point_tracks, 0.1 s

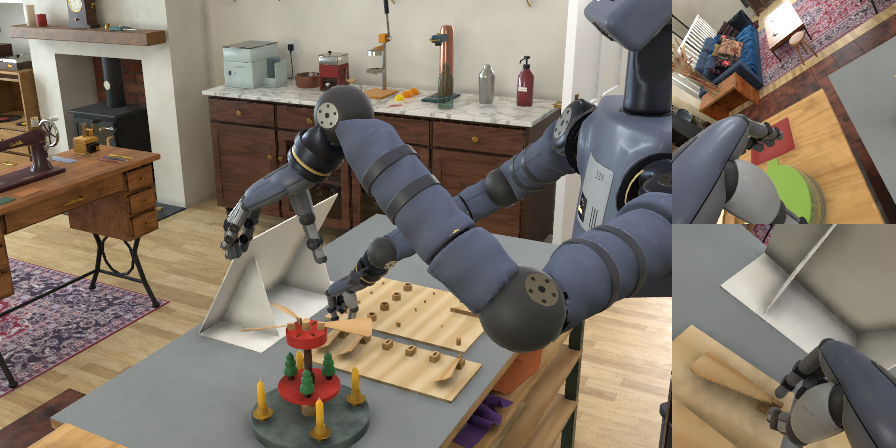R 15 235 1920, 3 94 35, -85 -16 50, 4, tips 15 32 124, 16 58 126, 6 43 74, -9 40 66, -21 39 60. L -77 36 1091, 3 94 35, 94 10 -34, 96, tips 15 12 123, 21 -106 124, 4 -106 125, -13 -107 122, -28 -104 102. Base. Camera 930, -3 -94 -35
0: (340.2, 275.8, 1.878)
1: (345.7, 322.8, 1.914)
2: (337.0, 320.6, 1.926)
3: (0.015, 0.032, 0.124)
4: (0.016, 0.058, 0.126)
5: (0.006, 0.043, 0.074)
6: (-0.009, 0.040, 0.066)
7: (-0.021, 0.039, 0.060)
10: (273.2, 164.2, 1.049)
11: (317.9, 254.0, 1.072)
12: (239.9, 244.9, 1.111)
13: (0.015, 0.012, 0.123)
14: (0.021, -0.106, 0.124)
15: (0.004, -0.106, 0.125)
16: (-0.013, -0.107, 0.122)
17: (-0.028, -0.104, 0.102)
base: (0.000, 0.000, 0.000)

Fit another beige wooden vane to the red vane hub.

0: (340.2, 276.9, 1.879)
1: (344.9, 323.7, 1.916)
2: (337.7, 321.9, 1.926)
3: (0.015, 0.036, 0.124)
4: (0.017, 0.052, 0.125)
5: (0.006, 0.044, 0.074)
7: (-0.021, 0.039, 0.059)
10: (273.2, 164.2, 1.049)
11: (318.0, 254.1, 1.071)
12: (240.0, 244.9, 1.111)
